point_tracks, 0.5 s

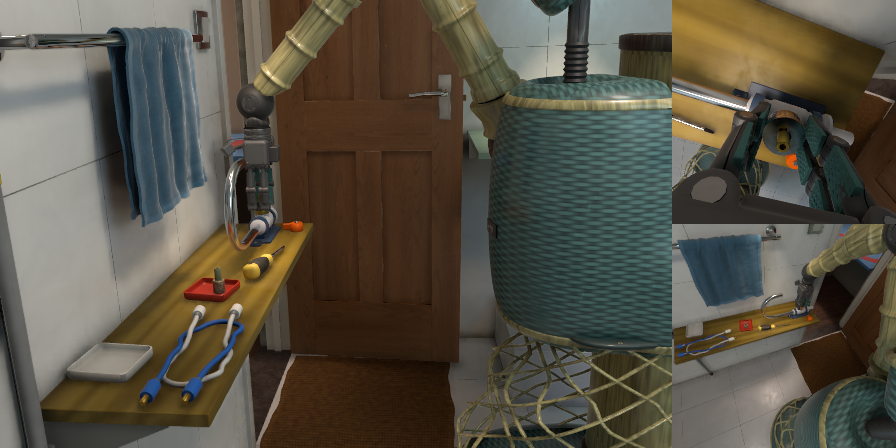R -179 -57 1573, 2 96 27, 9 -27 96, 41. Base. Camera 457, -4 -96 -27
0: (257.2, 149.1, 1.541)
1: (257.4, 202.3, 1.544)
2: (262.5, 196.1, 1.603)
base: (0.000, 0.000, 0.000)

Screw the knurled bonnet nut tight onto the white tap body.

0: (257.5, 149.2, 1.541)
1: (257.2, 203.0, 1.538)
2: (263.3, 195.6, 1.608)
